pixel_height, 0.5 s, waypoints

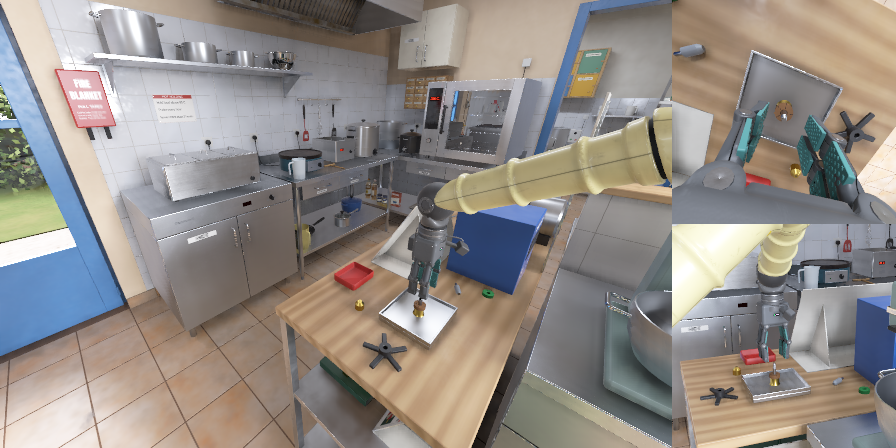R 228 438 567, 0 100 0, -63 0 -77, 50. Base. Camera 551, 0 42 91, 100 0 0

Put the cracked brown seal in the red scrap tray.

R419300057 B500500500
